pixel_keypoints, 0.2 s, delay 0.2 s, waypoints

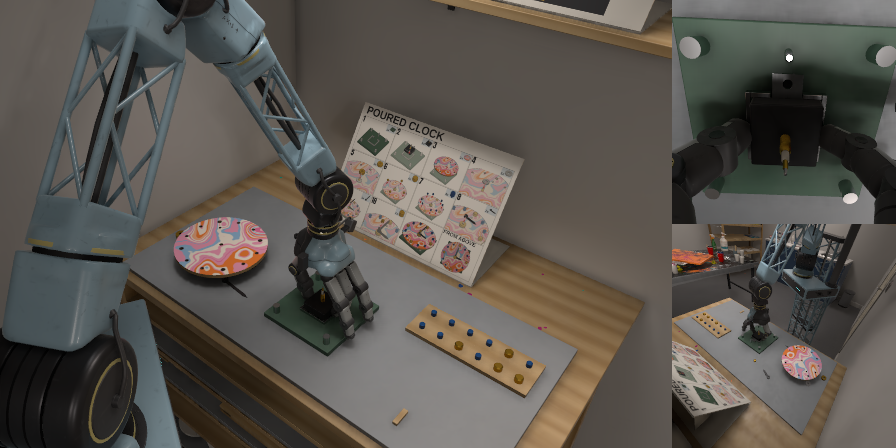R -29 154 1250, -3 80 59, 77 39 -50, 51, tips 0 -37 176, 30 95 176, 0 37 178, -30 95 176. Camera 1778, 2 -80 -59

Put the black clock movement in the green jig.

R486544500471598502499623499t500498500i500500500m500503500r500500500
